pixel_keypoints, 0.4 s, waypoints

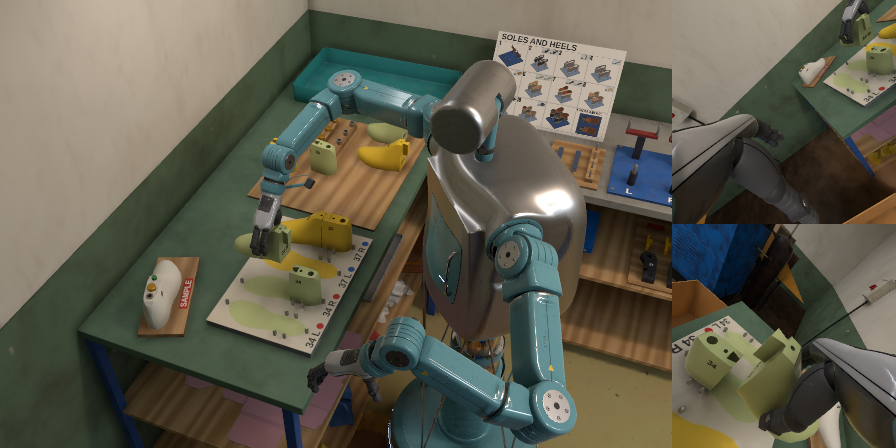R -172 48 1854, 1 73 68, -43 62 -66, 62, tips 14 8 125, 21 82 126, 4 87 125. L 20 314 1357, 3 74 68, 96 18 -23, 96, tips 15 12 123, 21 -106 124, 4 -106 125. Base. Camera 2246, -3 -74 -67

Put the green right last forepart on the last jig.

R435509508443546506433571510t502541491i499475495m500483497 L508687500539755500481735500t500500500i500500500m500500500 B500500500
